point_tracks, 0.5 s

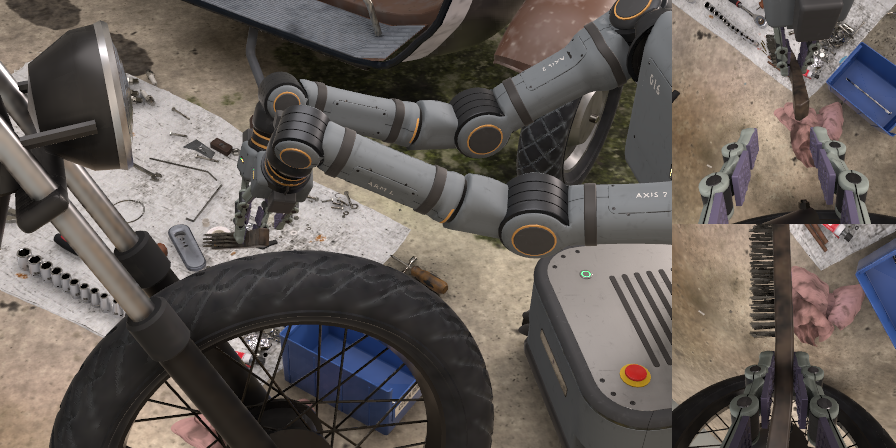R -139 12 1788, -25 90 37, 91 9 41, 14. L -108 -12 1626, -28 44 85, 96 10 27, 45. Camera 1576, -1 -75 -66
0: (265.1, 161.7, 1.744)
1: (237.8, 229.6, 1.781)
2: (258.1, 231.4, 1.795)
10: (280.7, 175.9, 1.524)
11: (282.4, 217.2, 1.635)
12: (238.7, 212.7, 1.618)

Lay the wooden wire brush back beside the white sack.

0: (295.6, 163.6, 1.859)
1: (271.5, 222.4, 1.914)
2: (281.9, 222.3, 1.925)
10: (282.7, 172.3, 1.514)
11: (284.7, 214.1, 1.626)
12: (240.7, 209.7, 1.608)
